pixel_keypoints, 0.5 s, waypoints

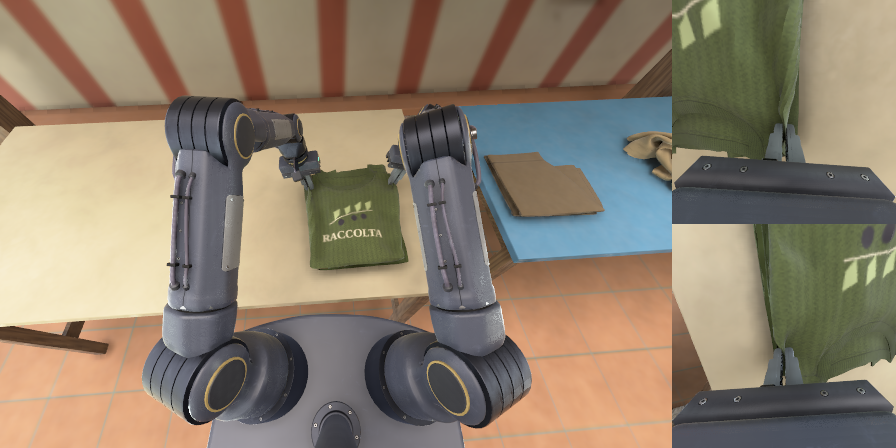R 181 -138 848, -26 52 82, -97 -9 -25, 4. L -86 -122 849, 17 49 85, -98 14 12, 4. Base. Camera 732, 0 -52 -86

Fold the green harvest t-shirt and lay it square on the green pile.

R575390495561434497551431494 L460399496466441497477438495 B500500500
